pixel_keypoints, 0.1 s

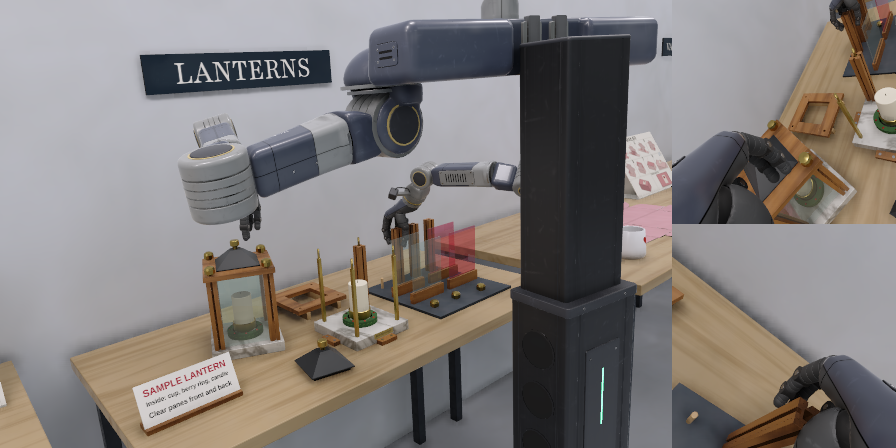R 185 51 1664, 8 97 23, -61 -14 78, 39, tips 15 20 125, 23 73 125, 7 73 125, -10 40 66, -21 39 59. L -181 10 1160, 9 97 23, -3 24 -97, 62, tips 15 -8 125, 24 -85 125, 6 -85 126, -10 -40 66, -21 -39 60. Base. Camera 591, -8 -97 -23

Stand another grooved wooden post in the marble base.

R558466500565525503554522497t500510500i499496500m498495499r500500500l501500500 L406422500410512503417499498t500501500i500500500m500500500r500500500l500500499 B500500500
